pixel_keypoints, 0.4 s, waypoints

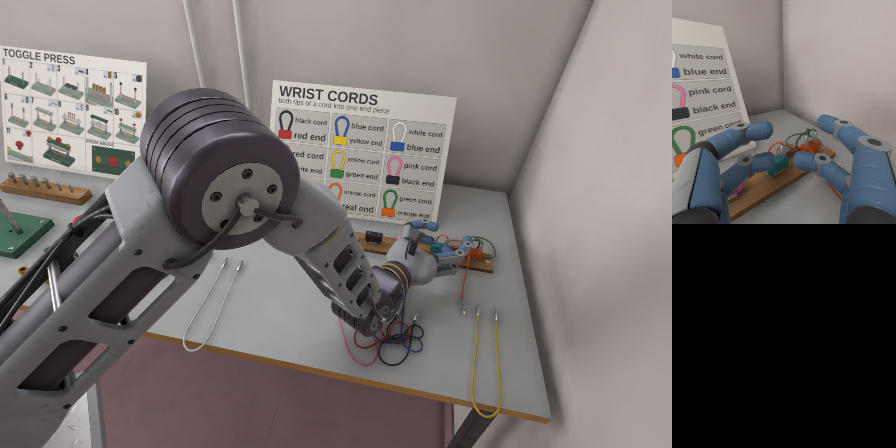R 215 25 773, 69 -43 58, 72 47 -50, 47, tips 18 -18 131, 18 45 147, -18 17 131, -18 -18 131. Camera 622, 3 -74 -67

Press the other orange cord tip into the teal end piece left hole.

R577521433597495462625511455t500500500i500496496m500501500r500500500
